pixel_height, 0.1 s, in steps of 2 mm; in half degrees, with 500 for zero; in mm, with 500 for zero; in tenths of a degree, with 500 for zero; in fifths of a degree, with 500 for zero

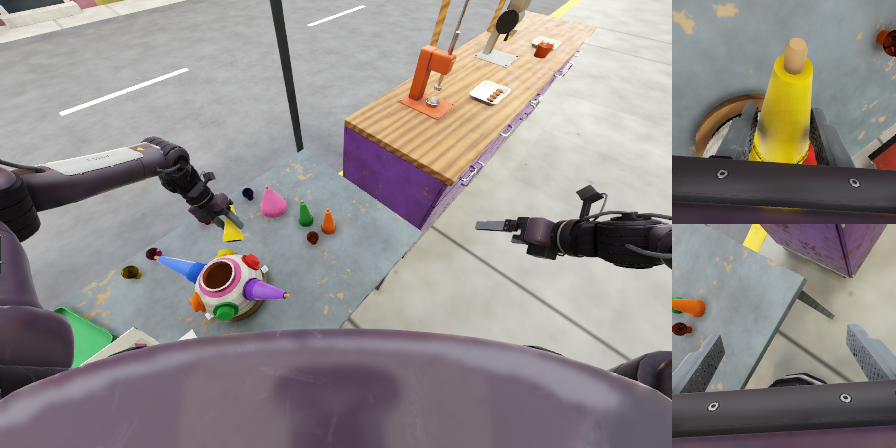R 399 472 274, -26 80 54, 92 37 -10, 110. L -335 618 384, 34 93 -13, 94 -34 -1, 46. Base. Head 0 57. Camera 1561, 0 84 54, 100 0 0

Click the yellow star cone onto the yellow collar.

R499232545 L224228463492487510496 B500500500
